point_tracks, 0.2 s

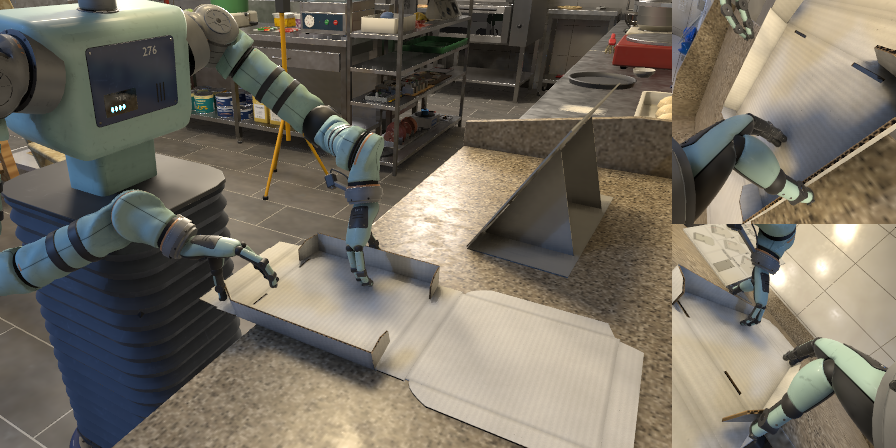R -140 100 834, 44 84 31, 87 -31 -39, 81, tips 12 -11 103, 18 86 105, 4 89 105. L 60 74 938, 34 76 55, 30 -65 70, 67, tips 11 3 104, 16 -75 106, 3 -77 105. Base. Camera 516, -1 -89 -45
0: (207.9, 222.1, 0.797)
1: (221.9, 294.1, 0.853)
2: (272.9, 277.5, 0.814)
3: (0.012, -0.011, 0.103)
4: (0.018, 0.086, 0.105)
5: (0.004, 0.089, 0.105)
10: (346.9, 212.3, 0.871)
11: (374.9, 247.8, 0.968)
12: (362.3, 281.9, 0.907)
13: (0.011, 0.003, 0.104)
14: (0.016, -0.075, 0.106)
15: (0.003, -0.077, 0.105)
base: (0.000, 0.000, 0.000)

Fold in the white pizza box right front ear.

0: (221.8, 217.6, 0.799)
1: (234.8, 289.8, 0.856)
2: (285.9, 273.5, 0.815)
3: (0.013, -0.010, 0.103)
4: (0.018, 0.088, 0.105)
10: (347.8, 218.4, 0.875)
11: (374.8, 254.4, 0.968)
12: (364.9, 282.9, 0.920)
13: (0.012, -0.008, 0.105)
14: (0.018, -0.073, 0.106)
15: (0.003, -0.075, 0.105)
